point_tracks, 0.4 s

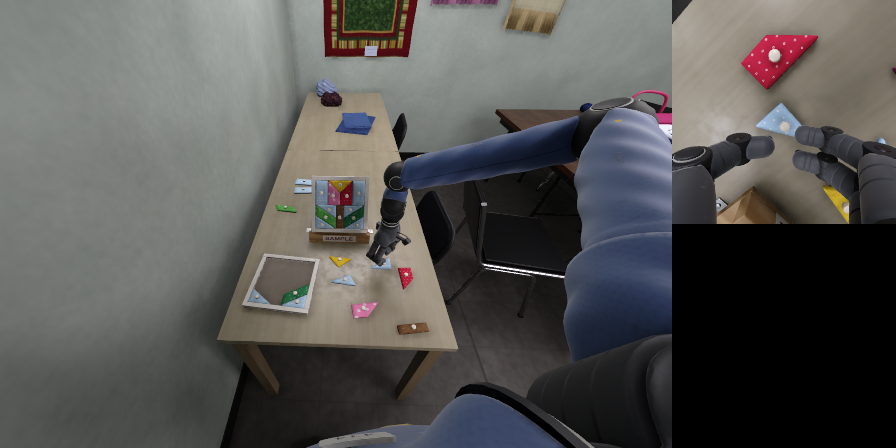R 184 127 972, 1 72 69, -72 48 -50, 20, tips 0 -22 159, 15 21 160, -15 21 160. Base. Head -17 43. Camera 812, 0 -72 -69
0: (386.5, 234.3, 0.889)
1: (385.5, 252.9, 0.982)
2: (379.0, 258.5, 0.962)
3: (0.000, -0.022, 0.159)
4: (0.015, 0.021, 0.160)
5: (-0.015, 0.021, 0.160)
base: (0.000, 0.000, 0.000)
head: (-0.301, 0.757)

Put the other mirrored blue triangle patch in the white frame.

0: (385.3, 240.3, 0.910)
1: (384.5, 257.9, 1.003)
2: (378.1, 263.6, 0.983)
